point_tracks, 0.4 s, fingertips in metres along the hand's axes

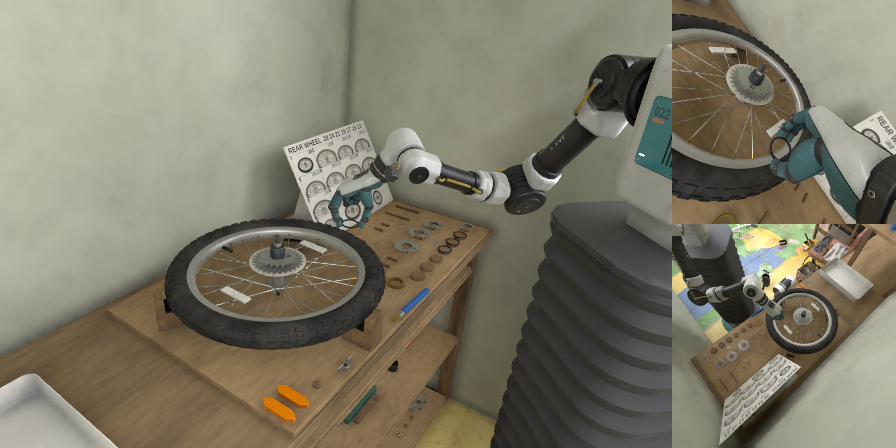R 36 -6 1150, -7 88 47, -98 -14 13, 35, tips 15 22 124, 24 72 125, 7 73 125, -10 42 56, -22 42 51. Base. Camera 1477, 4 -89 -45
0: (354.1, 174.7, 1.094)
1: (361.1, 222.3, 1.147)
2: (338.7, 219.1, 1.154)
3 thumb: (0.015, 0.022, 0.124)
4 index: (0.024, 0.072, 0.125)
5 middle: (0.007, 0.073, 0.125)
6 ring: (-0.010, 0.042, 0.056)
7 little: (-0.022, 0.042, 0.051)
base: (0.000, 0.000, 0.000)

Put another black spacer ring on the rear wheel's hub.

0: (317.3, 169.6, 1.050)
1: (322.7, 217.9, 1.108)
2: (305.5, 217.5, 1.103)
3 thumb: (0.016, 0.039, 0.120)
4 index: (0.023, 0.063, 0.124)
5 middle: (0.006, 0.063, 0.122)
6 ring: (-0.011, 0.042, 0.056)
7 little: (-0.021, 0.041, 0.052)
